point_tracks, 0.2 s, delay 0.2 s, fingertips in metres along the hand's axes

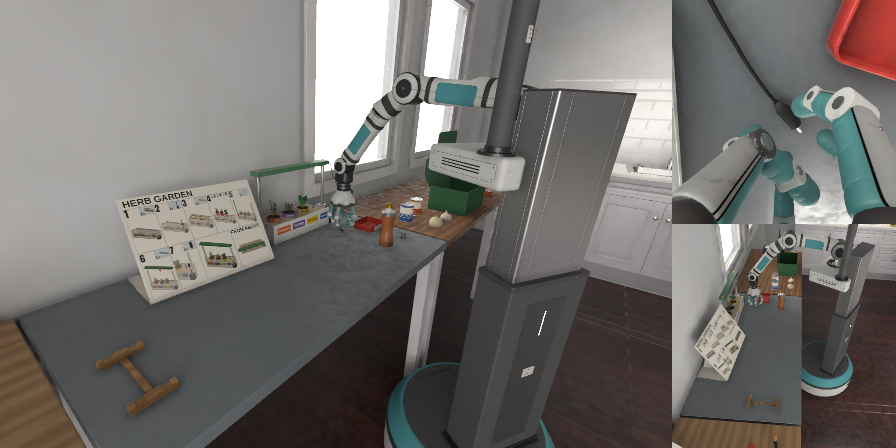R 28 -5 1480, -3 95 32, 25 31 -91, 54, tips 0 28 100, 23 -8 147, 23 32 147, -23 31 147, -24 -8 147. Base. Camera 547, 4 -94 -35
0: (342.3, 195.5, 1.441)
1: (339.1, 219.3, 1.514)
2: (343.7, 224.6, 1.446)
3 thumb: (0.000, 0.028, 0.100)
4 index: (0.023, -0.008, 0.147)
5 middle: (0.023, 0.032, 0.147)
6 ring: (-0.023, 0.031, 0.147)
7 little: (-0.024, -0.008, 0.147)
base: (0.000, 0.000, 0.000)

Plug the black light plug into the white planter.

0: (342.4, 196.7, 1.442)
1: (339.2, 220.5, 1.514)
2: (343.8, 225.7, 1.446)
3 thumb: (0.000, 0.027, 0.100)
5 middle: (0.023, 0.031, 0.147)
6 ring: (-0.023, 0.032, 0.147)
